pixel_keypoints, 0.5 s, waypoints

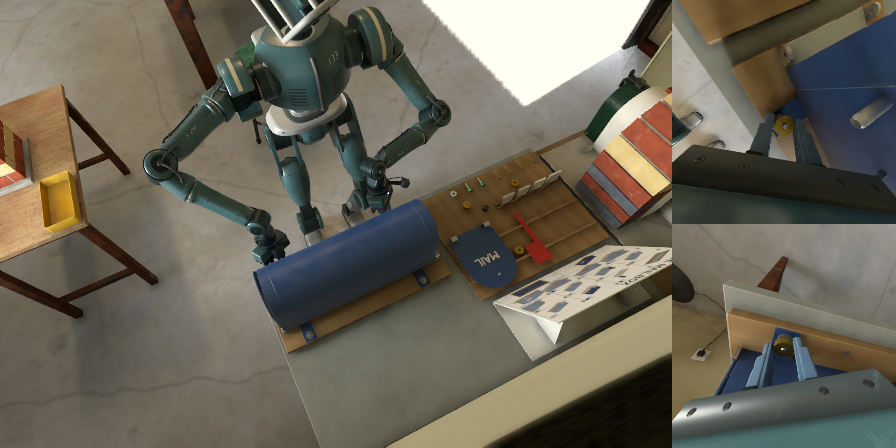R -180 138 1347, 20 69 70, 63 -64 44, 27. L 174 -19 1399, 29 72 63, -30 69 -65, 27. Base. Camera 2023, -9 -48 -87

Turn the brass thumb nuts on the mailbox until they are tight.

R432526501439564510450561491 L542449501545493511555486492 B500500500
